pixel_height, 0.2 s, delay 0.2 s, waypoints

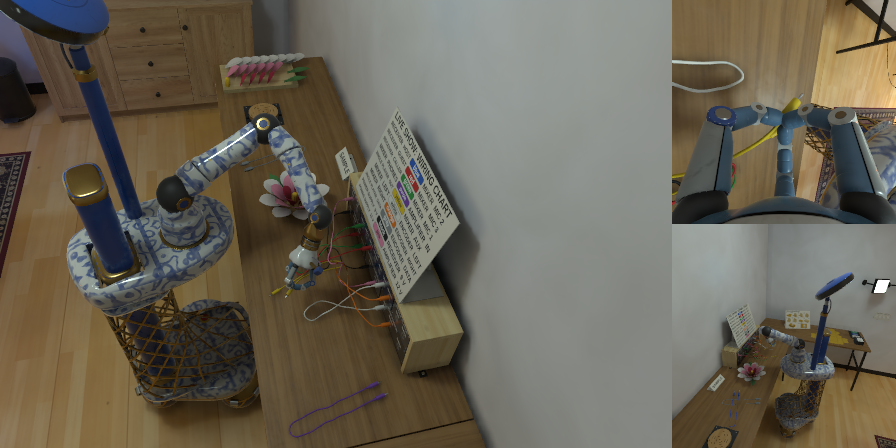R -67 1318 922, -32 83 -47, -95 -28 15, 1, tips 0 -10 132, 5 3 129, -8 6 133. Base. Camera 1430, 4 74 67, 100 -5 0

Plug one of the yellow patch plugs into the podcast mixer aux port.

R296283133498470501499t500506496i495497497m508494493 B500500500
